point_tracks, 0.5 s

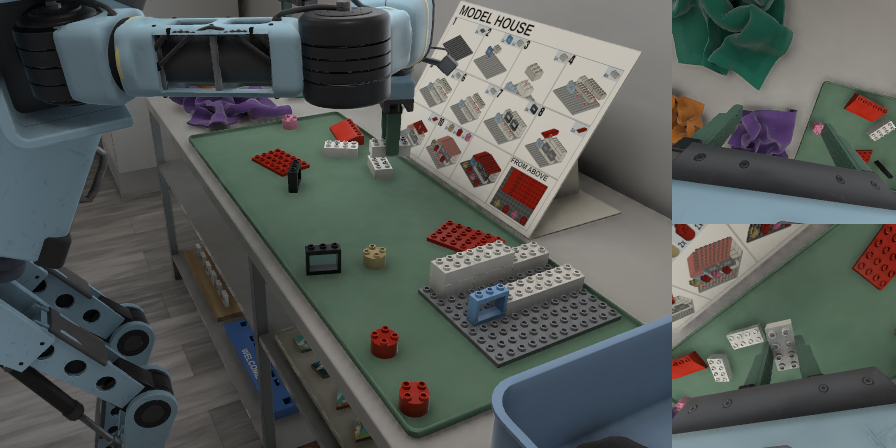R 89 -133 1041, 1 86 50, 11 50 -86, 30. L -82 -413 1384, 0 87 49, 44 44 -78, 110. Base. Camera 490, 0 -87 -50
0: (392.0, 70.3, 0.980)
1: (386.3, 136.2, 1.062)
2: (391.9, 148.2, 1.019)
10: (295.7, -23.4, 1.324)
11: (309.6, 41.2, 1.333)
12: (286.2, 28.7, 1.434)
base: (0.000, 0.000, 0.000)

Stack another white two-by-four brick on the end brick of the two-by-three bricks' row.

0: (451.2, 90.2, 0.891)
1: (441.9, 165.0, 0.959)
2: (447.4, 170.5, 0.942)
10: (295.8, -22.9, 1.325)
11: (309.7, 41.8, 1.334)
12: (286.3, 29.2, 1.435)
